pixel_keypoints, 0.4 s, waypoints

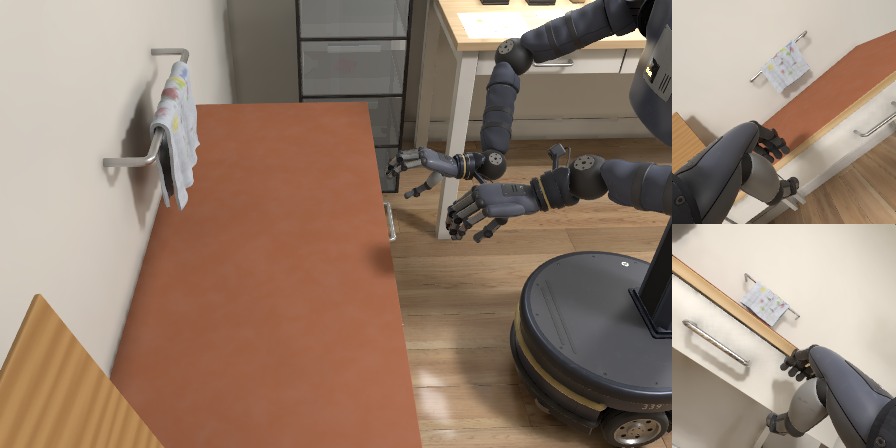R 152 -93 1507, -81 51 30, -57 -59 -57, 64, tips 13 7 124, 22 87 126, 3 86 125, -13 84 122, -27 86 110. L 233 11 1138, -42 69 59, 90 36 23, 36, tips 15 -22 124, 21 -72 125, 4 -72 125, -12 -72 122, -28 -74 109. Base. Camera 1550, 0 -77 -63

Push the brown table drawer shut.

R621383500588442501570414505t500500500i499498500m501499500r500501500l500500500 L668435500t500500500i500500500m499500500r500500500l500500500 B500500500
